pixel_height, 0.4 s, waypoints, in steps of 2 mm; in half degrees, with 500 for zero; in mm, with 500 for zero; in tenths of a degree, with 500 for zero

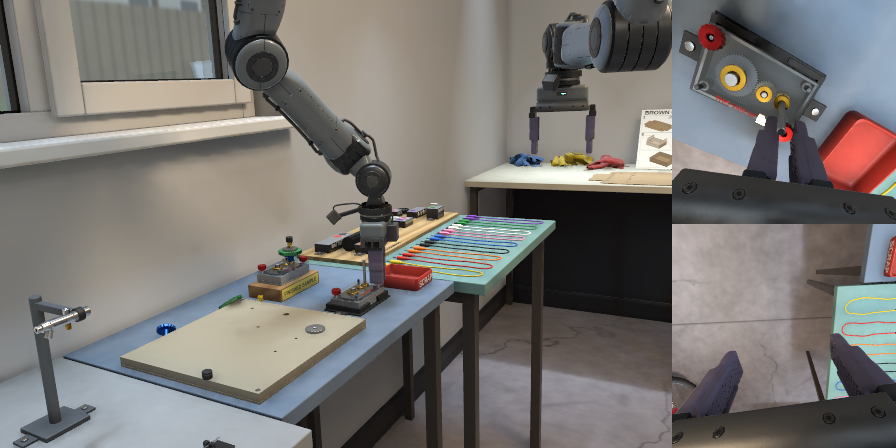R 453 140 1260, 0 100 0, -92 0 40, 94. L 67 389 1249, 0 100 1, 24 -1 97, 17. Base. Camera 1239, -1 21 98, 100 6 0

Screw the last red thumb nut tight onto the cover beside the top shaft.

R561146550 L377275425500565500515 B500500500
